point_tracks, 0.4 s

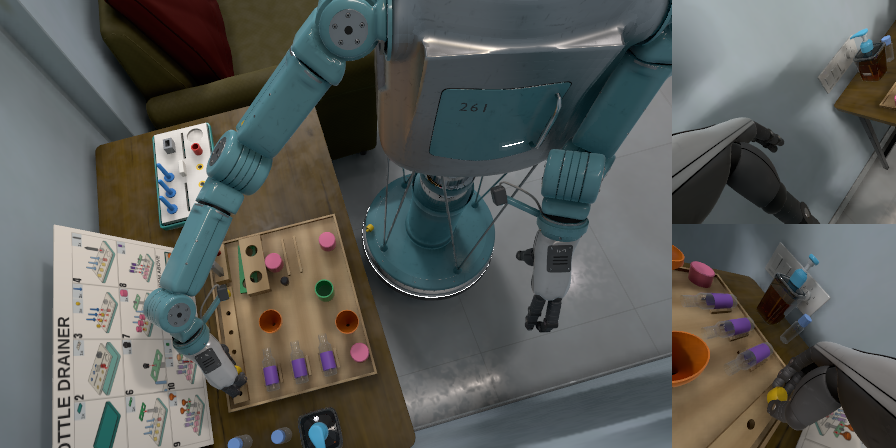R -207 297 902, 7 38 92, 49 79 -37, 15, tips 15 33 123, 24 63 125, 6 63 125. L 318 108 737, 7 39 92, -1 -92 39, 96, tips 15 12 123, 21 -106 124, 4 -106 125. Base. Camera 1717, -7 -39 -92
0: (214.3, 363.9, 0.791)
1: (229.7, 361.6, 0.908)
2: (236.6, 377.3, 0.895)
3: (0.015, 0.033, 0.123)
4: (0.024, 0.063, 0.125)
5: (0.006, 0.063, 0.125)
10: (554.4, 266.4, 0.627)
11: (520.6, 254.9, 0.760)
12: (533.3, 323.4, 0.714)
13: (0.015, 0.012, 0.123)
14: (0.021, -0.106, 0.124)
15: (0.004, -0.106, 0.125)
base: (0.000, 0.000, 0.000)

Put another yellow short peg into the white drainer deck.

0: (200.9, 355.7, 0.737)
1: (220.3, 357.9, 0.851)
2: (224.7, 367.3, 0.844)
3: (0.018, 0.060, 0.113)
4: (0.021, 0.048, 0.120)
5: (0.005, 0.047, 0.118)
10: (554.4, 266.4, 0.626)
11: (520.6, 254.9, 0.759)
12: (533.3, 323.4, 0.714)
